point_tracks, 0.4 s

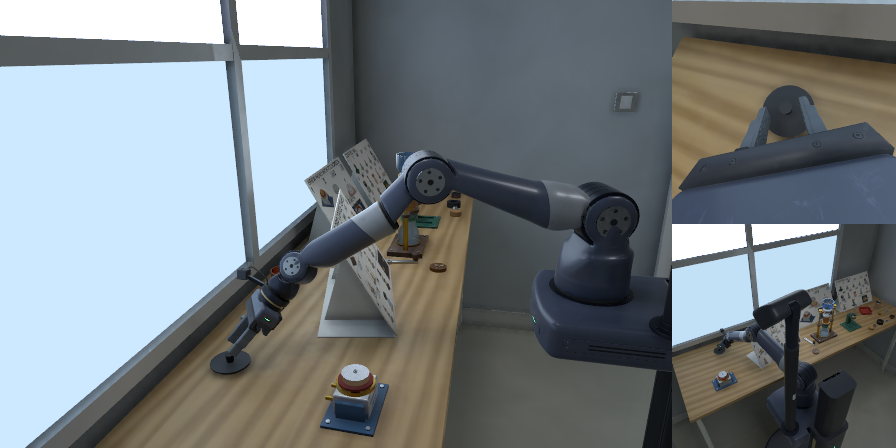R -225 266 1108, -64 76 8, -24 -29 93, 44. Base. Camera 1420, -4 -95 -31
0: (267.7, 302.1, 1.099)
1: (234.2, 350.4, 1.078)
2: (232.8, 335.5, 1.138)
base: (0.000, 0.000, 0.000)

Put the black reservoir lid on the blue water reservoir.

0: (263.1, 312.1, 1.102)
1: (229.6, 360.3, 1.082)
2: (228.4, 344.9, 1.141)
